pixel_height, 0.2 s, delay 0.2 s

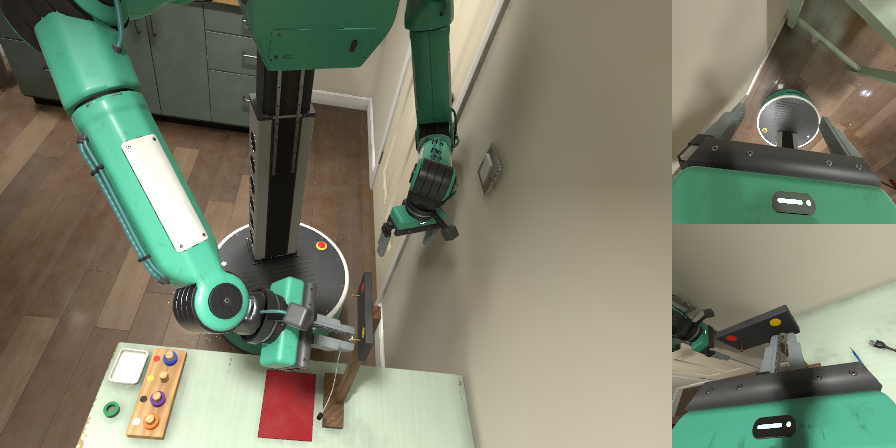R 98 566 301, 85 51 11, -3 26 -96, 12. L 274 747 643, 0 100 0, -94 0 -34, 110. Camera 908, 11 73 67, 99 -15 0

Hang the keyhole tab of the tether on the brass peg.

R347338341500500500488 L404245161500500500500
